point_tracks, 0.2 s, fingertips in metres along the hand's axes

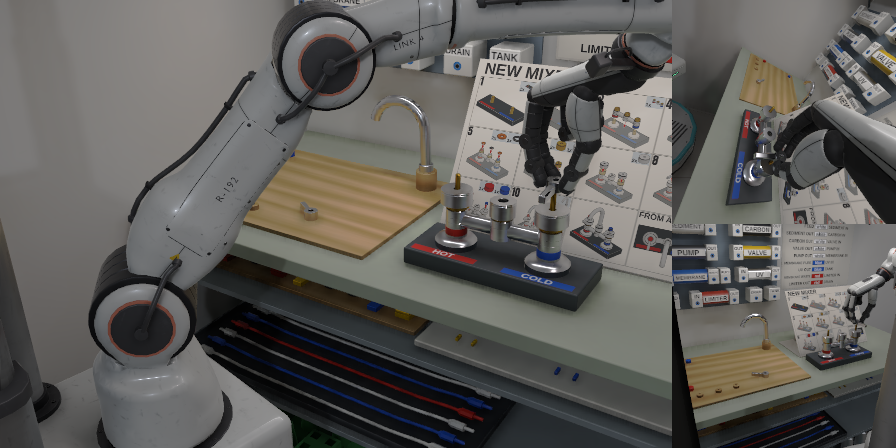R 307 -66 1062, 1 88 47, -51 -40 76, 13, tips 20 48 176, 34 82 177, 9 82 177, -14 61 79, -31 60 72. Base. Camera 587, -4 -90 -43
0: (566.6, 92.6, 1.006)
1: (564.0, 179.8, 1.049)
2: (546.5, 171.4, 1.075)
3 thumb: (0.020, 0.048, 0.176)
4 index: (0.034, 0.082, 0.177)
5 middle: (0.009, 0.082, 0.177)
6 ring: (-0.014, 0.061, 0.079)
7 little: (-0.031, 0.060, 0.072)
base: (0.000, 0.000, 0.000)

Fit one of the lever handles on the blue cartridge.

0: (566.4, 93.3, 1.006)
1: (560.8, 178.9, 1.055)
2: (550.1, 173.8, 1.070)
3 thumb: (0.021, 0.064, 0.171)
4 index: (0.032, 0.075, 0.175)
5 middle: (0.008, 0.075, 0.174)
6 ring: (-0.015, 0.061, 0.079)
7 little: (-0.030, 0.059, 0.072)
